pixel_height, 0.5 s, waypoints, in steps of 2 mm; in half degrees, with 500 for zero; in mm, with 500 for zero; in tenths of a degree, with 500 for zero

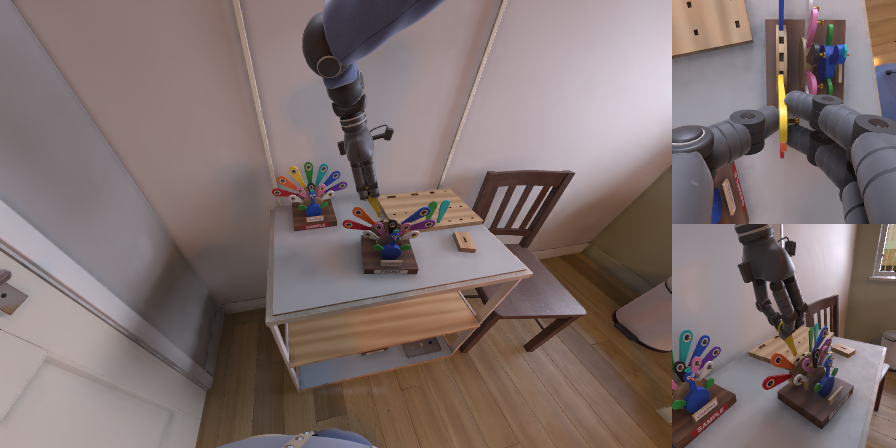R 94 344 535, 28 96 -4, -8 -2 -100, 1, tips 0 -13 176, 15 9 178, -15 11 178. Base. Camera 1335, 0 66 75, 100 0 0

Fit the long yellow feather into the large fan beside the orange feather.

R369192492498494500499t500513494i500489495m500490496 B500501500
